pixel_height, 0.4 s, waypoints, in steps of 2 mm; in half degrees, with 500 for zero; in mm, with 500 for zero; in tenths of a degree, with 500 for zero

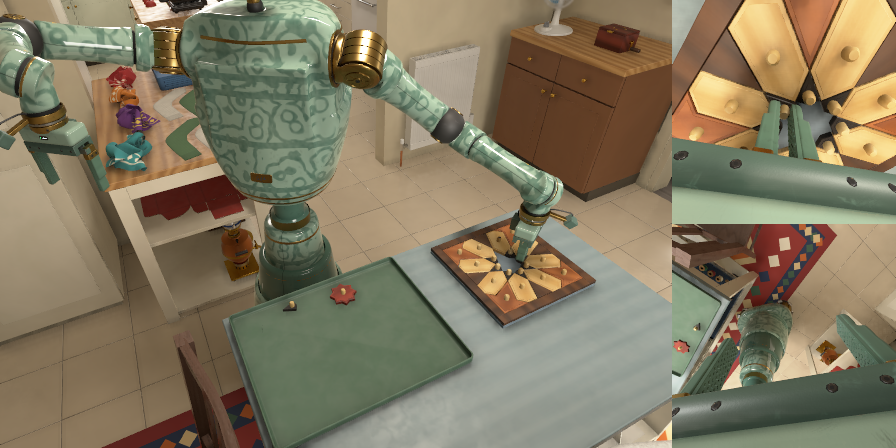R -537 469 740, -1 100 -1, -97 0 26, 110. L 453 830 861, 0 100 0, -58 0 -82, 11. Base. Camera 1670, -3 63 77, 100 5 0

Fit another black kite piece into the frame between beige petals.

R076179600 L521254418500500500489 B500500500
